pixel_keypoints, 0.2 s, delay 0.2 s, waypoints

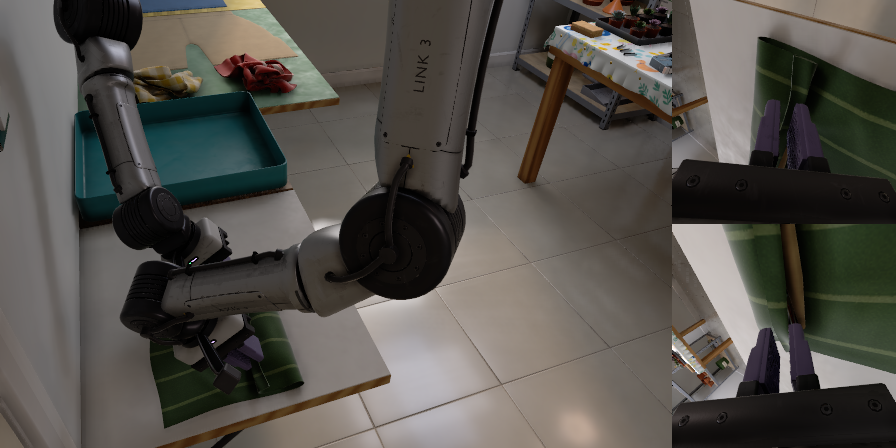R -179 85 869, 51 53 68, -80 59 13, 13. L -126 183 755, 51 53 68, -80 59 14, 12. Base. Camera 677, 4 -77 -64

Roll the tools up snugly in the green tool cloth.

R338516494396565496382579495 L351635493400696495418677495 B500500500
